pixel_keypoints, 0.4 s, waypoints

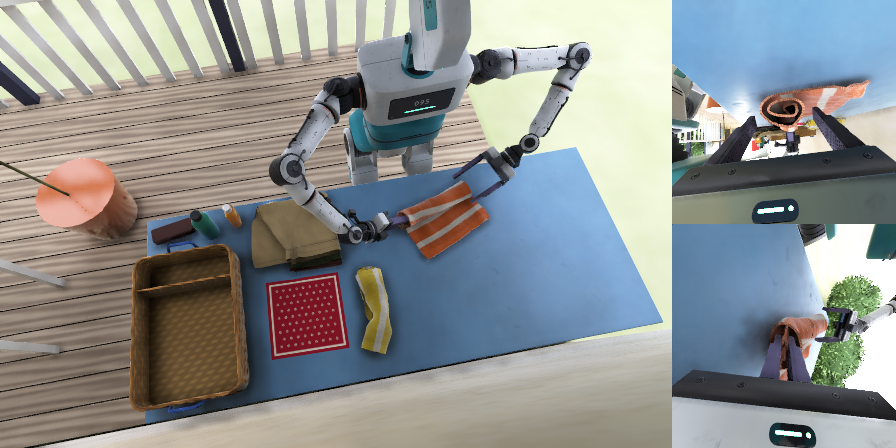R 250 -13 1363, 78 -19 59, 42 -54 -73, 11. L 482 -135 1390, -75 57 34, 46 82 -34, 105. Base. Camera 1296, -3 -37 -93

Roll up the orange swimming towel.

R543503500565496497568491503 L649423510630469511613434508 B500500500
